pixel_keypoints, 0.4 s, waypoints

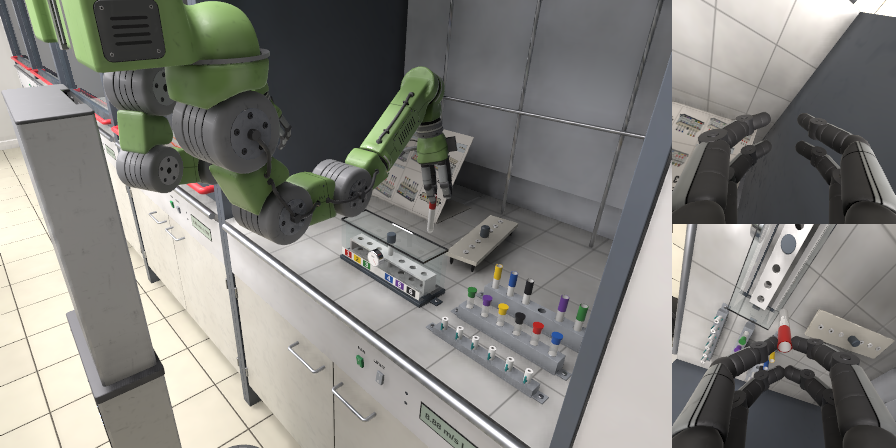R 249 -70 1089, 24 89 39, 29 -45 85, 11, tips 18 -12 147, 18 15 146, -18 7 144, -18 -7 144. L -190 -261 1444, 18 63 76, -92 -17 36, 29, tips 18 22 147, 18 -23 146, -18 -22 146, -18 22 146. Base. Camera 695, -1 -89 -46

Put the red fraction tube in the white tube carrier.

R535365587542436584545431573t500508497i500489496m500497499r500503499 L428329500432374501447377499i500500500m500501499r500499499 B500500500
